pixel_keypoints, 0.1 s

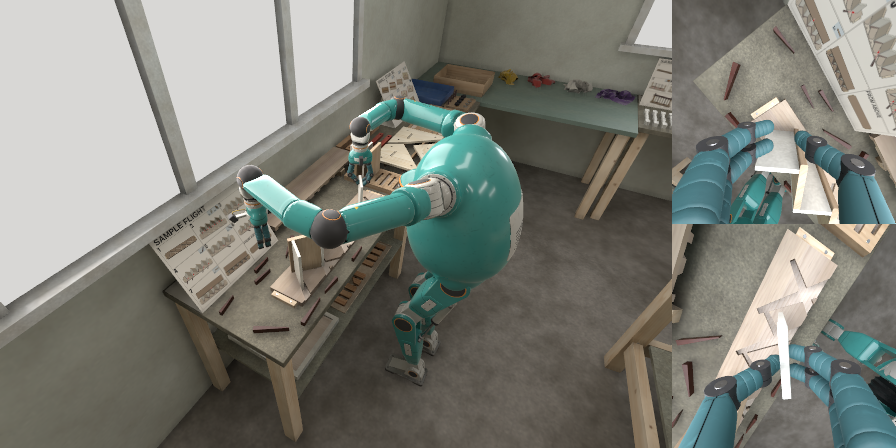R 99 -172 1494, 5 75 66, 100 -6 -1, 4, tips 0 -10 144, 12 11 146, -12 11 146. L -235 51 1187, 1 76 64, -38 -59 71, 22, tips 0 20 145, 12 -19 146, -12 -19 146. Base. Camera 1064, -1 -76 -65

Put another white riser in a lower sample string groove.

R519406474519445475521444476t500522487i500481491m500482492 L420478500424516503427531497t500500500i500500500m500500500
